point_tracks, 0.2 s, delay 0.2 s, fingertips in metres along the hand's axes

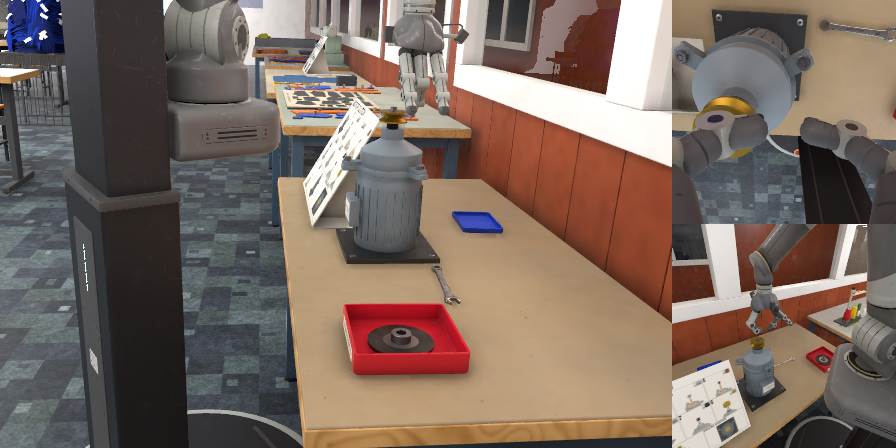R 153 -237 1294, -4 95 31, 11 31 -94, 24, tips 0 -25 158, 30 125 157, 0 23 160, -30 124 157. Base. Camera 488, 4 -95 -31
0: (415.8, 42.8, 1.257)
1: (408.9, 103.3, 1.315)
2: (413.7, 106.3, 1.273)
3 thumb: (0.000, -0.025, 0.158)
4 index: (0.030, 0.125, 0.157)
5 middle: (0.000, 0.023, 0.160)
6 ring: (-0.030, 0.124, 0.157)
base: (0.000, 0.000, 0.000)

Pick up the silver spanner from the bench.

0: (443.6, 71.0, 1.201)
1: (430.3, 133.0, 1.256)
2: (445.5, 137.0, 1.220)
4 index: (0.030, 0.125, 0.156)
